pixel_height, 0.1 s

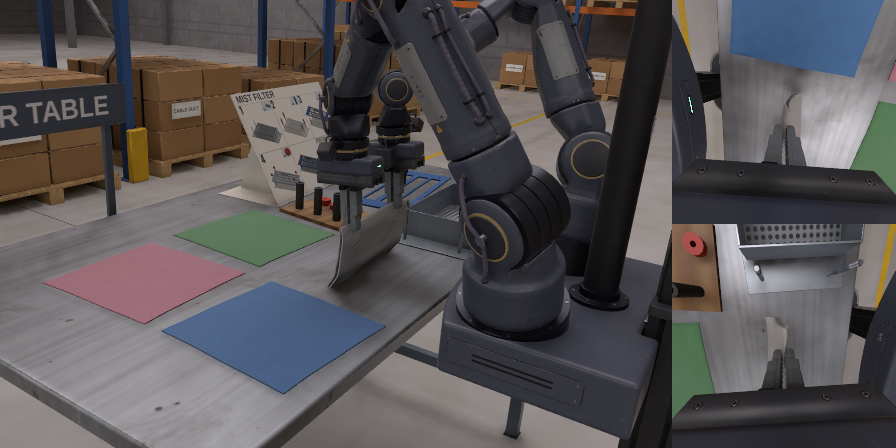R 136 369 1212, 9 99 -5, 85 -10 -52, 4. L 47 368 1067, 9 99 -5, -85 10 52, 4. Base. Camera 491, 2 33 94, 100 -5 0

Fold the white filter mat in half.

R400197132503500505496 L358218132503500505496 B500500500
